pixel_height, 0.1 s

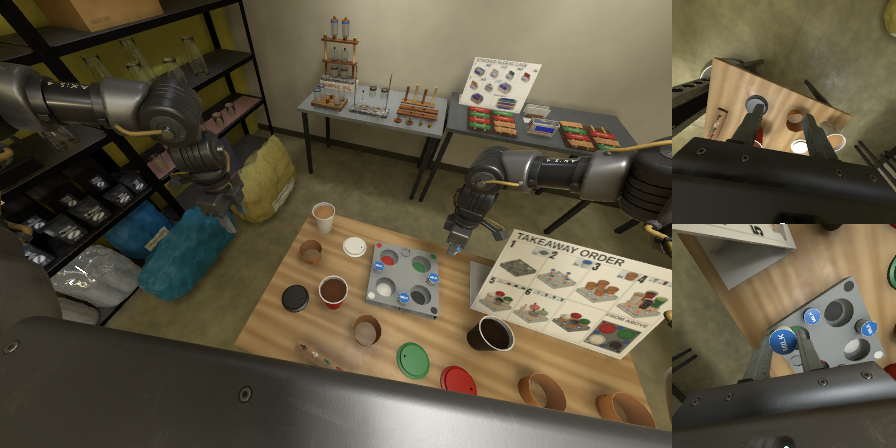R 363 595 362, 11 99 -8, -57 0 -82, 34. L -264 466 371, 0 100 0, 18 0 98, 55. Base. Camera 776, 0 80 61, 100 0 0

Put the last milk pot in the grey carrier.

R433246145501486500494 L236218310 B500500500
